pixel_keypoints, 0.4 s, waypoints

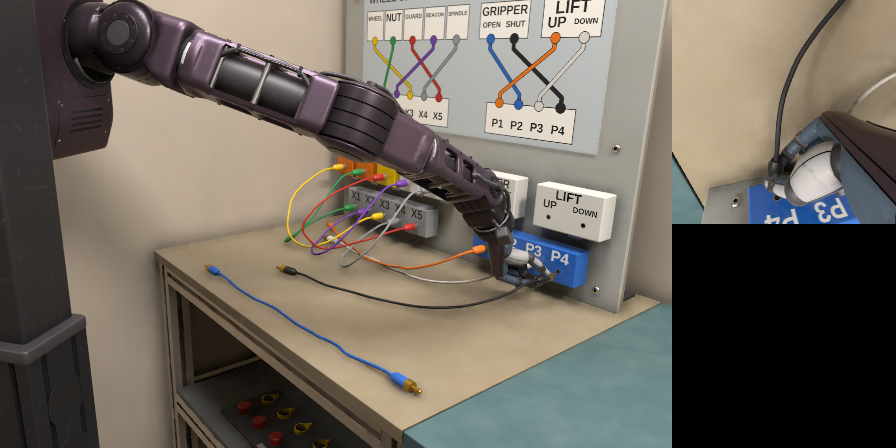R 341 87 978, 92 36 13, -36 70 62, 3, tips 15 29 104, 14 51 105, 6 38 53, -8 37 47, -19 35 42. Base. Camera 408, 1 -96 -28

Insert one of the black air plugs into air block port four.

R641538498708568502701578499t499515494i502485494m500500500r500500500l500500500 B500500500
